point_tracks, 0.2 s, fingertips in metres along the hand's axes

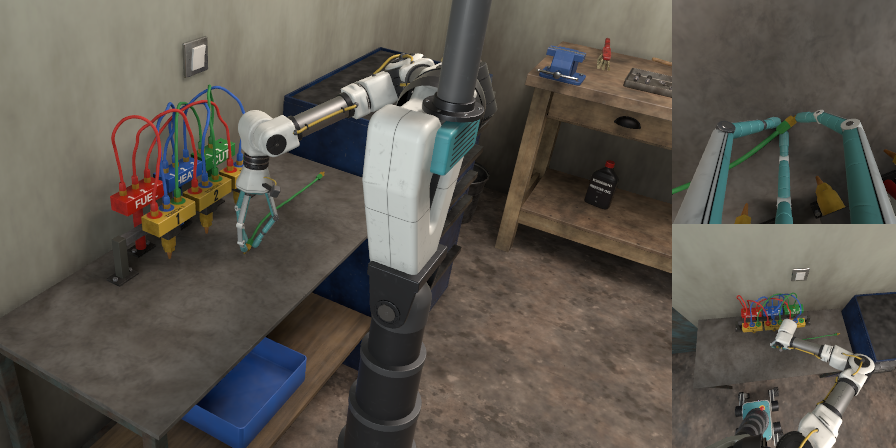R -213 47 1620, -13 90 42, -97 -2 -24, 22, tips 0 -12 200, 24 14 200, -12 7 200. Base. Camera 929, 8 -84 -53
0: (252.1, 197.3, 1.570)
1: (257.2, 242.1, 1.625)
2: (239.9, 241.8, 1.615)
3 thumb: (0.000, -0.012, 0.200)
4 index: (0.024, 0.014, 0.200)
5 middle: (-0.012, 0.007, 0.200)
base: (0.000, 0.000, 0.000)

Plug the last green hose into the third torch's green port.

0: (255.9, 195.4, 1.589)
1: (257.4, 242.7, 1.628)
2: (240.9, 241.2, 1.617)
3 thumb: (0.000, -0.013, 0.198)
4 index: (0.022, 0.013, 0.199)
5 middle: (-0.012, 0.006, 0.200)
